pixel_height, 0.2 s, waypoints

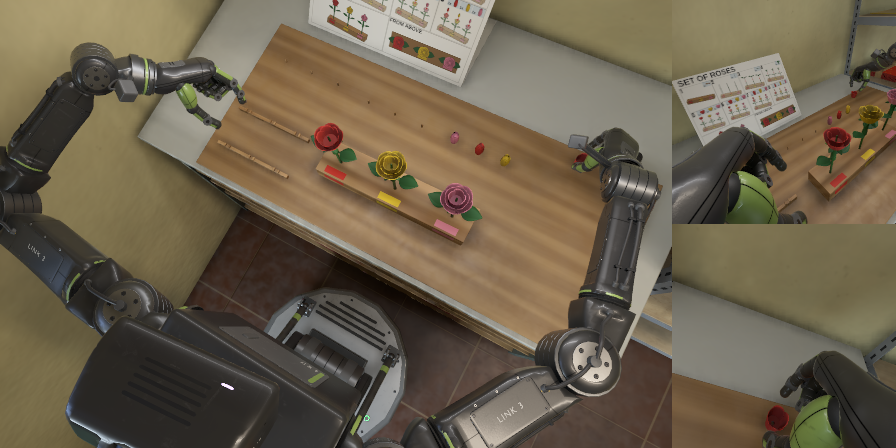R 385 944 339, -20 96 17, 64 -1 77, 25, tips 15 19 124, 15 75 126, 7 43 74, -9 40 66, -22 40 59. L -304 749 389, 40 85 -35, -73 7 -68, 31, tips 15 -15 125, 15 -79 126, 6 -44 74, -10 -40 66, -22 -39 59. Base. Camera 1017, -13 97 22, 99 14 0

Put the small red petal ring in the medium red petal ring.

R586156060500500500501t500500500m500500499r500500499l500500500 L227109269500500500500t500500500i500500500m500500500r500500500l500500500 B500500500
